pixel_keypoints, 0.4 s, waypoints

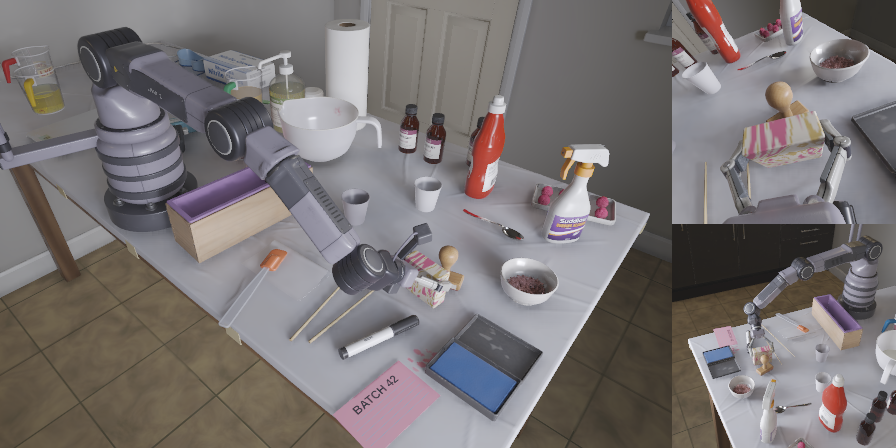R 163 86 843, 65 9 75, 64 47 -61, 78. Camera 633, 0 -79 -61

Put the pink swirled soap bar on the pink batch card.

R538560428570549426603595419
